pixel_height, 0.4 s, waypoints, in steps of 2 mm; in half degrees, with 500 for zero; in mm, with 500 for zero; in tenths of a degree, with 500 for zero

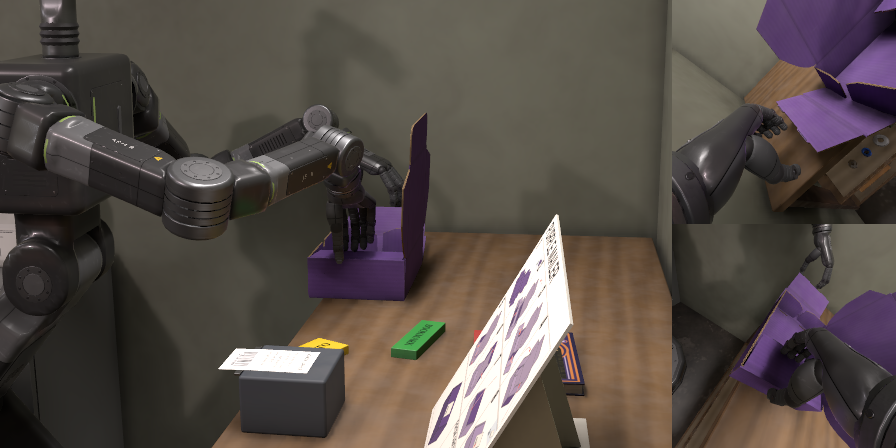R 4 464 1818, 1 100 1, 21 -2 98, 60, tips 15 9 124, 21 84 125, 4 85 125, -13 85 121, -26 83 111. L 77 470 2193, 16 98 -8, -89 17 43, 60, tips 15 -9 124, 21 -84 125, 4 -84 125, -12 -85 122, -28 -87 109. Base. Camera 1398, 0 22 97, 100 2 0

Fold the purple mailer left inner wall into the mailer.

R343253463498500501504t500500500i500500500m500507502r500500500l499504499 L375202473498525496501t500500500i500500500m500500500r500500500 B500500500
